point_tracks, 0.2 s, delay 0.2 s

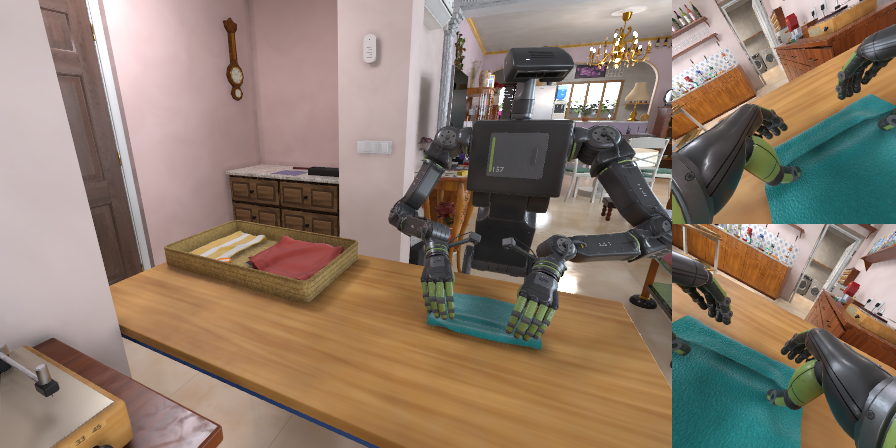R 283 214 825, 13 99 -9, -37 -4 -93, 61, tips 15 9 124, 21 85 125, 4 84 125, -12 84 122, -28 86 110. L 409 234 764, -37 92 15, 48 5 88, 62, tips 15 -8 124, 21 -85 126, 4 -84 126, -13 -85 122, -27 -85 110. Base. Camera 1295, -1 -95 -31
0: (441.1, 261.0, 0.836)
1: (449.5, 306.0, 0.863)
2: (447.7, 312.6, 0.788)
3: (0.015, 0.009, 0.124)
4: (0.021, 0.085, 0.125)
5: (0.004, 0.084, 0.125)
6: (-0.012, 0.084, 0.122)
7: (-0.028, 0.086, 0.110)
10: (536.4, 278.0, 0.746)
11: (512.7, 320.8, 0.800)
12: (512.3, 328.6, 0.728)
13: (0.015, -0.008, 0.124)
14: (0.021, -0.085, 0.126)
15: (0.004, -0.084, 0.126)
16: (-0.013, -0.085, 0.122)
17: (-0.027, -0.085, 0.110)
base: (0.000, 0.000, 0.000)

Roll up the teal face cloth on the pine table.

0: (440.8, 259.4, 0.819)
1: (449.9, 302.3, 0.858)
2: (447.6, 312.6, 0.782)
3: (0.015, 0.008, 0.124)
5: (0.004, 0.085, 0.125)
6: (-0.012, 0.085, 0.122)
7: (-0.028, 0.088, 0.109)
10: (537.0, 276.3, 0.729)
11: (513.2, 316.7, 0.795)
12: (511.8, 328.3, 0.723)
13: (0.016, -0.008, 0.124)
15: (0.004, -0.085, 0.126)
16: (-0.013, -0.086, 0.122)
17: (-0.027, -0.088, 0.109)
